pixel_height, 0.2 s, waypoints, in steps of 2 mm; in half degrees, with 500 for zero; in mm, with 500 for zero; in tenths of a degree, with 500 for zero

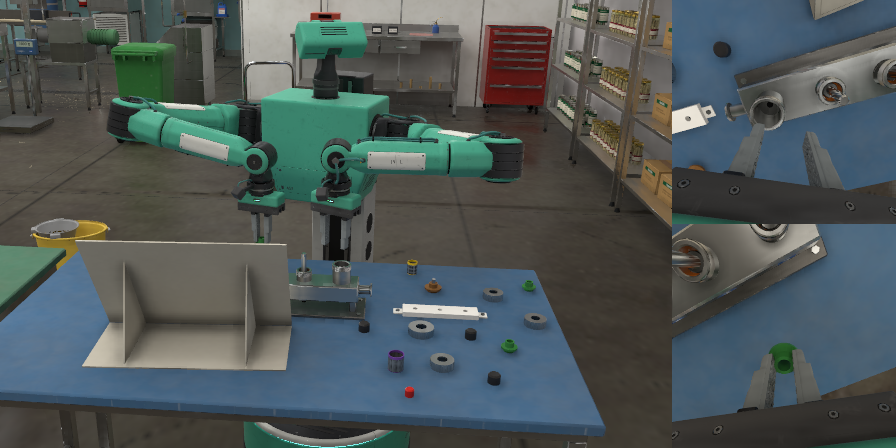R -177 664 1705, 1 100 0, -93 1 35, 19. L 8 622 1579, -1 100 0, -86 0 51, 42. Base. Camera 1634, 1 34 94, 100 -2 0

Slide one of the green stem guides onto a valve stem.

R251231500500500500488 L357244501500500499500 B500500500
